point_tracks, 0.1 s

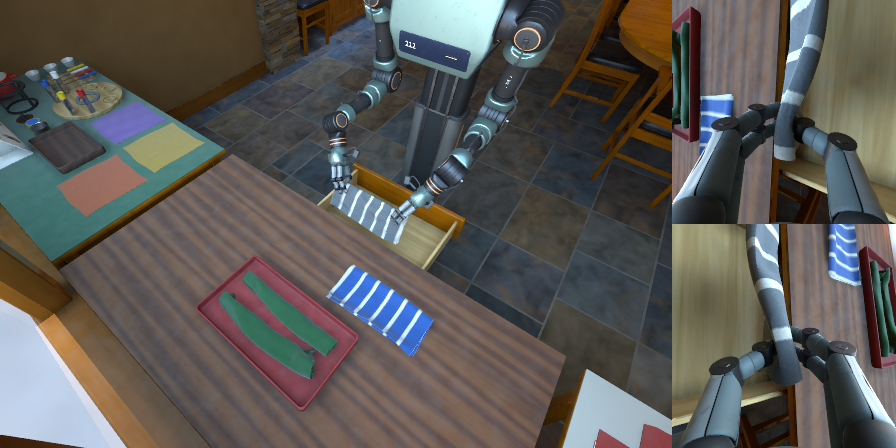R 30 -126 1201, 14 98 15, -52 20 -83, 1, tips 0 -9 144, 12 9 146, -12 10 146. L 206 -17 1119, -60 61 51, 52 -19 84, 0, tips 0 8 144, 12 -9 146, -12 -9 146. Base. Camera 1724, 0 -62 -78
0: (338.7, 154.5, 1.184)
1: (344.6, 187.8, 1.210)
2: (341.7, 188.4, 1.193)
3: (0.000, -0.009, 0.144)
4: (0.012, 0.009, 0.146)
5: (-0.012, 0.010, 0.146)
10: (422.5, 194.6, 1.057)
11: (397.2, 217.4, 1.127)
12: (395.1, 218.5, 1.110)
13: (0.000, 0.008, 0.144)
14: (0.012, -0.009, 0.146)
15: (-0.012, -0.009, 0.146)
base: (0.000, 0.000, 0.000)

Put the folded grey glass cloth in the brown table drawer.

0: (338.3, 154.4, 1.185)
1: (344.2, 187.6, 1.211)
2: (341.4, 188.2, 1.194)
3: (0.000, 0.008, 0.135)
4: (0.012, -0.005, 0.140)
5: (-0.012, -0.004, 0.140)
10: (422.1, 194.3, 1.057)
11: (396.8, 217.1, 1.127)
12: (394.6, 218.1, 1.110)
13: (0.000, -0.009, 0.135)
14: (0.012, 0.005, 0.140)
15: (-0.012, 0.005, 0.140)
base: (0.000, 0.029, 0.000)
